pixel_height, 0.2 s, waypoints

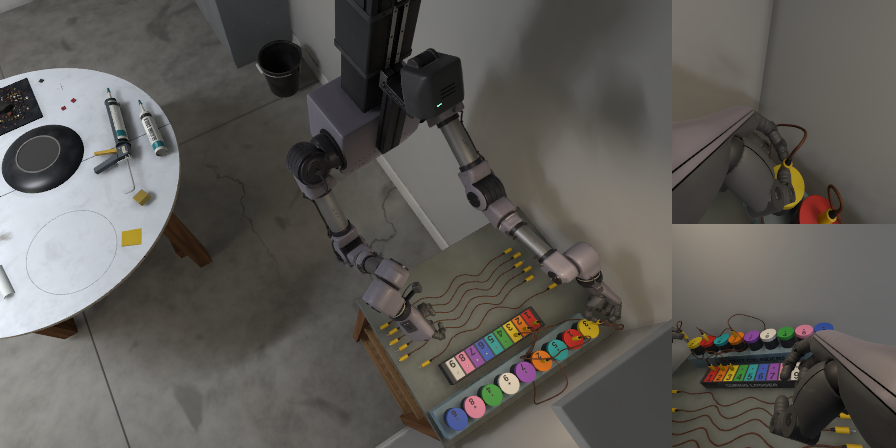R 276 1161 194, 63 70 32, 34 12 -93, 9, tips 16 30 109, 22 63 110, 5 44 74, -11 40 66, -27 37 60. L 753 1214 191, -10 68 -72, -99 -11 3, 0, tips 15 -35 109, 22 -56 110, 5 -45 62, -12 -43 56, -28 -41 50. Base. Camera 1367, -1 92 38, 100 1 0

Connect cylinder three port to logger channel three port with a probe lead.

R436318206500501500499t500500500i499499500m500500499r500500499l500501499 L595326146500501501499t503487494i499511493m500501501r500500500l501501501 B500500500
